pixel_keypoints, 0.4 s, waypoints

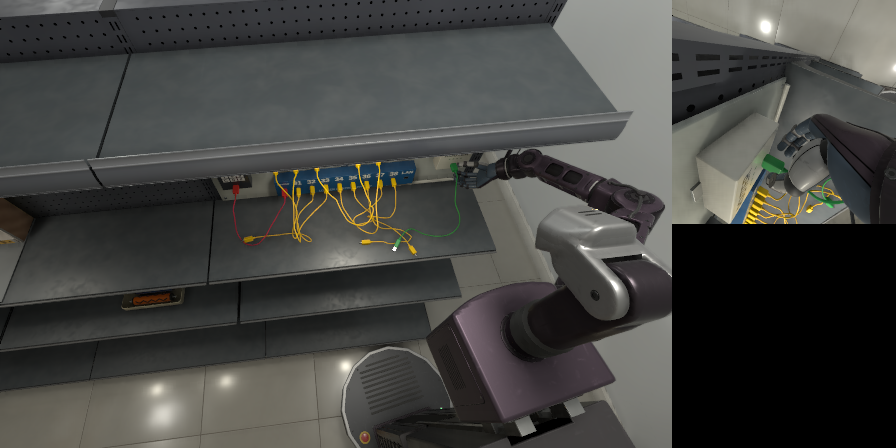R 386 -172 1044, -95 -22 23, 11 44 89, 31, tips 12 18 104, 18 61 105, 3 61 105, -11 61 102, -23 63 92. Base. Camera 2001, -1 -50 -87

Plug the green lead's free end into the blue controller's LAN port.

R673432489634418490630429484t501500500i500499500m500499500r500499500l500499500 B500500500
